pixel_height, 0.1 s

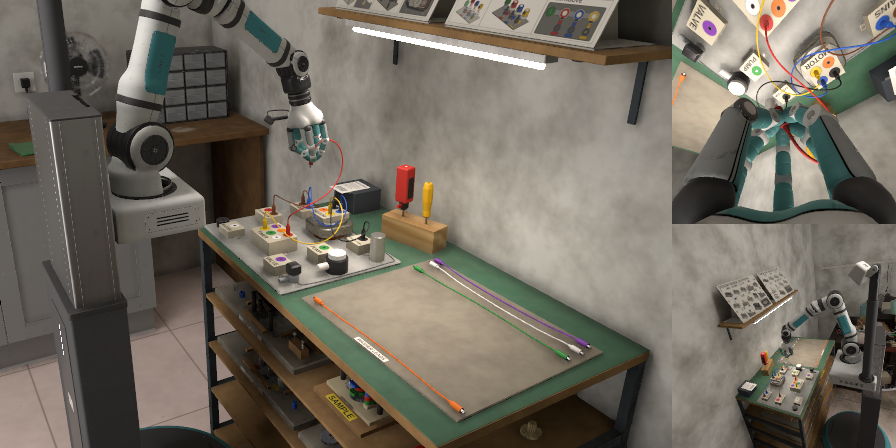R -51 533 1773, 22 98 1, 87 -20 44, 6, tips 0 -11 142, 10 -4 146, 8 8 144, -7 7 144, -10 -4 146. Base. Camera 817, 1 38 92, 100 -2 0

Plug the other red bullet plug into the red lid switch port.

R303155272500528496525t500517489i458517450m472469458r529468455l543516450 B500500500
